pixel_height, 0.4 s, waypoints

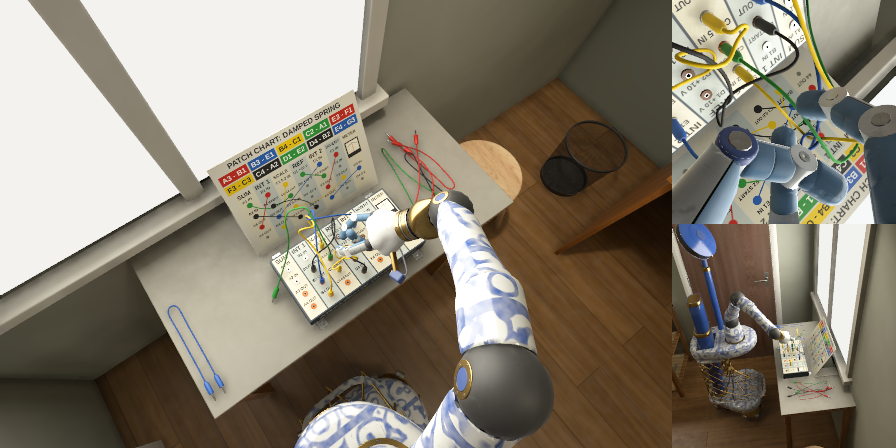R 29 810 278, -69 73 2, -70 -66 27, 26, tips 0 28 102, 15 9 147, -15 9 146. Base. Camera 995, 1 93 37, 100 -1 0

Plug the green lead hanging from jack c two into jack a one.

R320247207458547471499t500500499i499500499m501500499 B500500500
